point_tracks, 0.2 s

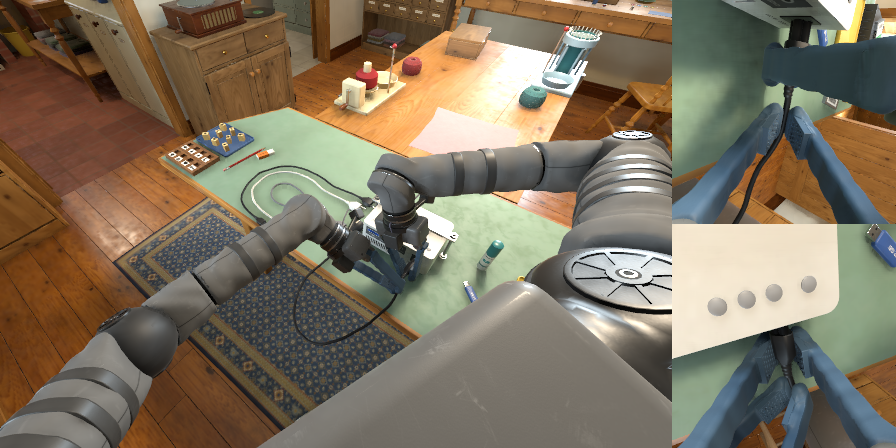R 166 111 661, 25 76 60, 75 24 -61, 10. L 133 136 632, 77 60 22, 44 -26 -86, 4. Camera 1422, 0 -64 -77
0: (401.3, 232.4, 0.589)
1: (401.1, 268.6, 0.670)
2: (412.8, 273.0, 0.651)
10: (353.9, 253.1, 0.605)
11: (398.4, 283.8, 0.621)
12: (391.6, 284.6, 0.642)

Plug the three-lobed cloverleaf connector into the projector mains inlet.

0: (402.1, 231.5, 0.590)
1: (403.6, 268.4, 0.668)
2: (411.5, 271.4, 0.656)
10: (354.9, 252.3, 0.606)
11: (398.7, 282.9, 0.624)
12: (393.0, 283.6, 0.642)
